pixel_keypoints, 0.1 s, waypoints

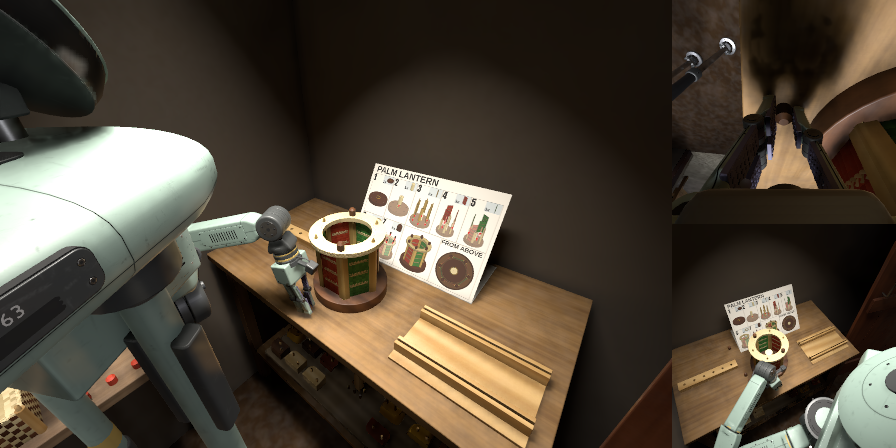R -79 215 823, 28 88 37, 53 -47 70, 17. Base. Camera 631, -7 -85 -52

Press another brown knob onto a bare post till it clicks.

R453543473466604481470598467 B500500500
